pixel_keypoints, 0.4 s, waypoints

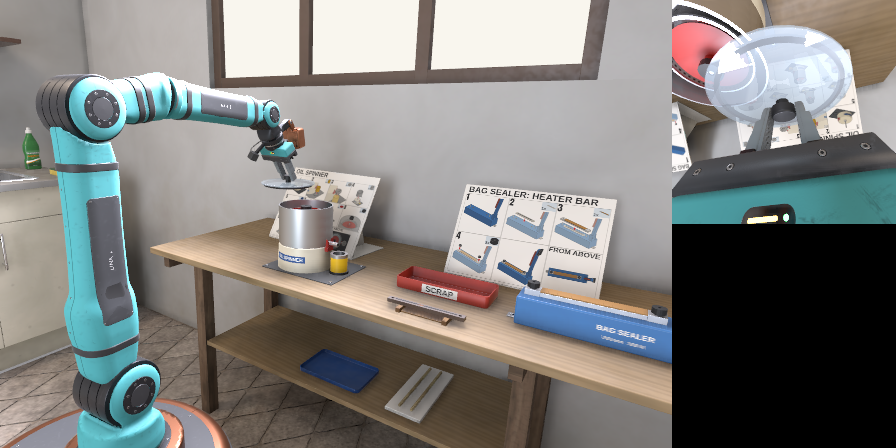R -156 -157 1432, 27 74 62, -81 -17 56, 31. Base. Camera 470, 2 -97 -24

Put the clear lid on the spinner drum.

R454394455471442460466442450 B500500500
